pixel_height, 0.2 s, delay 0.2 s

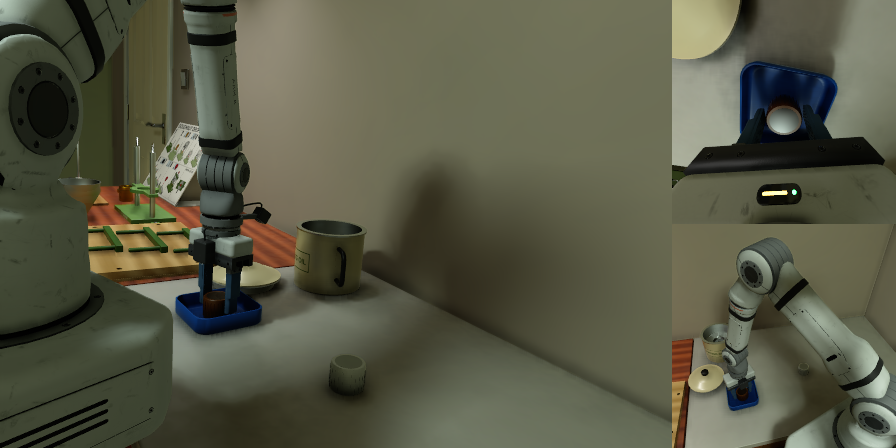R -176 338 833, 0 100 -1, 80 0 -60, 54. Base. Camera 370, 2 22 98, 100 -8 0

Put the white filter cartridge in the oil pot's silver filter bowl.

R217292046500500500506
